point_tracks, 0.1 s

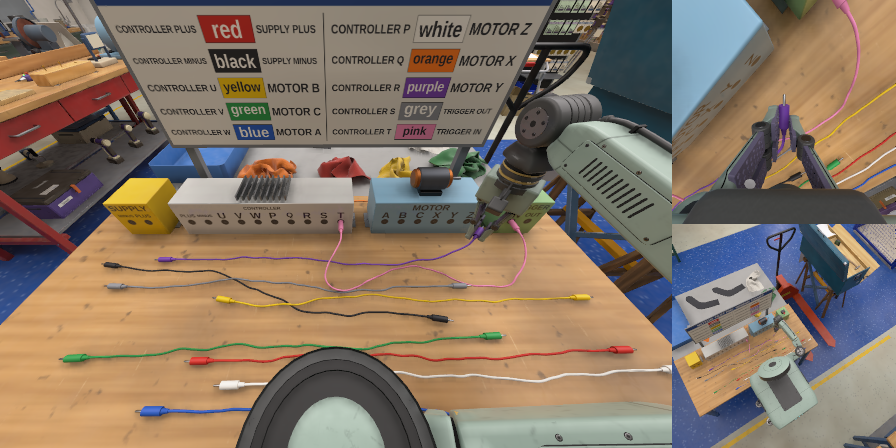R 325 17 508, 2 68 73, 72 50 -48, 12. Base. Head 0 46. Camera 477, 0 -69 -72
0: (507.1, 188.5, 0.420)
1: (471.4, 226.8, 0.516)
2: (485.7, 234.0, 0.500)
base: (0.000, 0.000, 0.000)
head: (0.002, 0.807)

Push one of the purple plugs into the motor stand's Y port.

0: (506.5, 186.8, 0.415)
1: (472.7, 227.3, 0.508)
2: (482.2, 231.1, 0.500)
head: (0.005, 0.805)
